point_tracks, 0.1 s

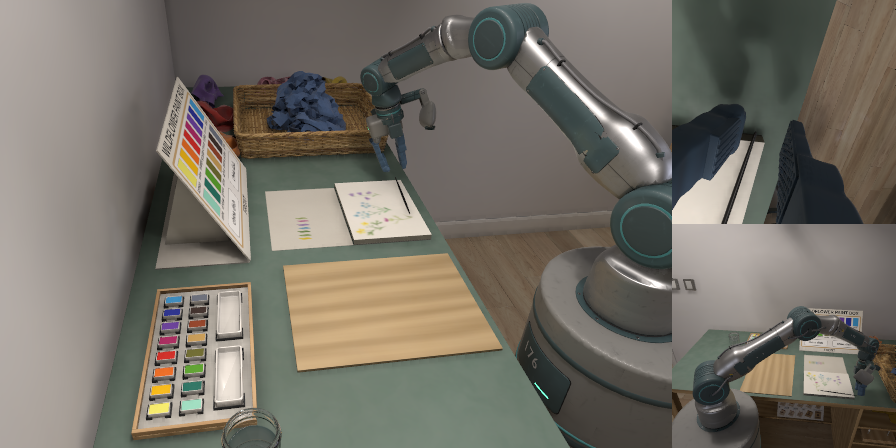R 172 -163 1382, 26 78 57, 95 -30 -2, 31. Base. Camera 671, 4 -83 -55
0: (390.5, 122.2, 1.313)
1: (390.1, 164.9, 1.383)
2: (408.3, 159.1, 1.382)
base: (0.000, 0.000, 0.000)

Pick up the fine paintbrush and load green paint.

0: (386.6, 129.2, 1.320)
1: (389.5, 170.4, 1.389)
2: (401.6, 166.6, 1.388)
